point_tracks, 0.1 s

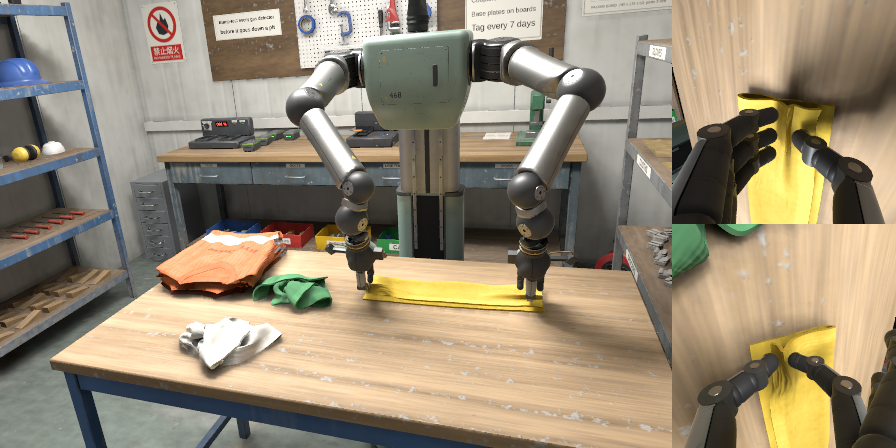R 87 154 1373, 21 71 67, 27 -70 66, 8, tips 0 -14 145, 23 96 134, 0 12 146, -23 95 136. L 474 161 1265, 21 71 67, -27 70 -66, 14, tips 0 17 145, 23 -15 147, 0 -15 147, -23 -14 147. Base. Camera 1449, -8 -94 -33
0: (359.5, 250.4, 1.293)
1: (366.5, 285.2, 1.364)
2: (368.9, 276.9, 1.383)
3: (0.000, -0.014, 0.145)
4: (0.023, 0.096, 0.134)
5: (0.000, 0.012, 0.146)
6: (-0.023, 0.095, 0.136)
10: (531.6, 256.1, 1.185)
11: (529.1, 294.5, 1.254)
12: (529.3, 283.6, 1.276)
13: (0.000, 0.017, 0.145)
14: (0.023, -0.015, 0.147)
15: (0.000, -0.015, 0.147)
16: (-0.023, -0.014, 0.147)
base: (0.000, 0.000, 0.000)

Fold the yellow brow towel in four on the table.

0: (359.5, 250.4, 1.293)
1: (366.2, 286.2, 1.362)
2: (369.2, 275.9, 1.385)
3: (0.000, -0.016, 0.146)
4: (0.023, 0.101, 0.130)
5: (0.000, 0.016, 0.148)
6: (-0.023, 0.103, 0.129)
10: (531.8, 256.0, 1.185)
11: (529.2, 294.6, 1.253)
12: (529.5, 283.3, 1.277)
13: (0.000, 0.018, 0.145)
14: (0.023, -0.016, 0.147)
16: (-0.023, -0.016, 0.147)
